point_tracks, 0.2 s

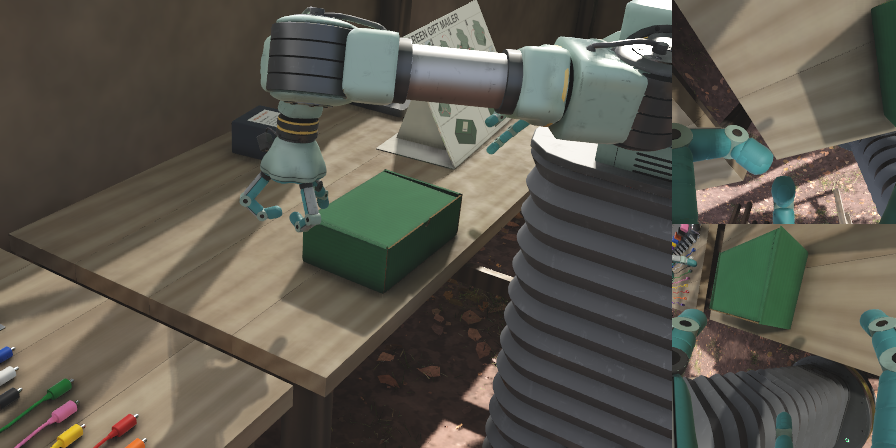R 324 -141 1589, -70 71 -6, 50 56 66, 142, tips 0 -82 146, 70 40 146, -70 41 146. L -73 13 1275, -11 92 37, 46 -28 84, 83, tips 0 111 126, 16 -9 108, -16 -10 108. Base. Camera 1539, 5 -88 -48
0: (551.7, 103.0, 1.596)
1: (491.2, 120.3, 1.535)
2: (523.1, 173.5, 1.643)
3: (0.000, -0.082, 0.146)
4: (0.070, 0.040, 0.146)
5: (-0.070, 0.041, 0.146)
10: (293.7, 155.4, 1.231)
11: (303.2, 221.9, 1.318)
12: (268.4, 241.8, 1.231)
13: (0.000, 0.111, 0.126)
14: (0.016, -0.009, 0.108)
15: (-0.016, -0.010, 0.108)
base: (0.000, 0.000, 0.000)

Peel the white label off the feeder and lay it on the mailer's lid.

0: (529.5, 102.1, 1.609)
1: (467.1, 112.8, 1.557)
2: (491.8, 165.3, 1.646)
3: (0.000, -0.067, 0.146)
4: (0.059, 0.034, 0.147)
5: (-0.059, 0.034, 0.147)
10: (293.8, 155.4, 1.231)
11: (303.3, 221.9, 1.318)
12: (268.4, 241.8, 1.231)
13: (0.000, 0.111, 0.127)
14: (0.016, -0.010, 0.108)
15: (-0.017, -0.009, 0.108)
